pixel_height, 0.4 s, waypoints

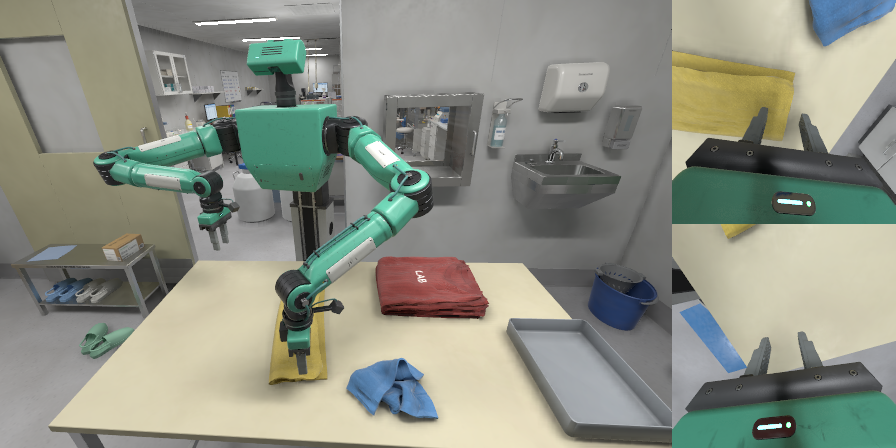R -407 478 913, 1 100 0, -25 0 -97, 41. L -102 610 541, 0 100 1, 6 1 -100, 47. Base. Camera 679, -2 42 91, 100 4 0

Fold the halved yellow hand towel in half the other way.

R220242201 L304373018512500501500 B500500500
